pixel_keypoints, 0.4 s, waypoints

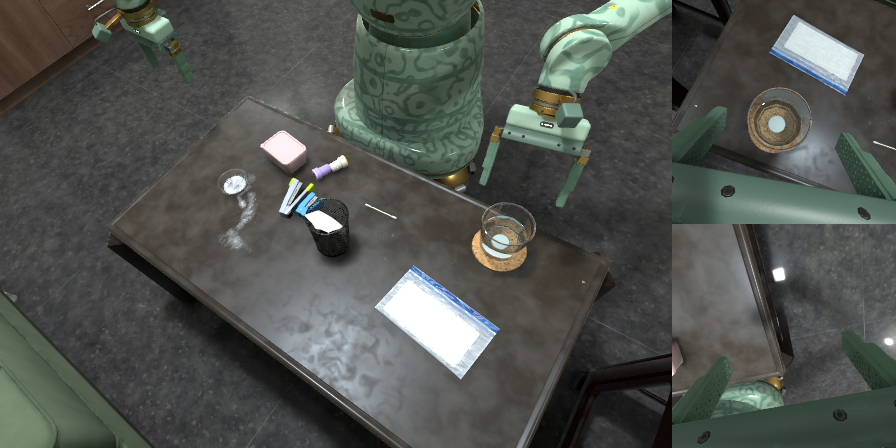R -371 -347 937, 12 52 85, -81 -45 39, 110. L 303 -59 683, -16 88 44, -89 -32 32, 110. Camera 744, -11 -52 -84

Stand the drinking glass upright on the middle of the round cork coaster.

done
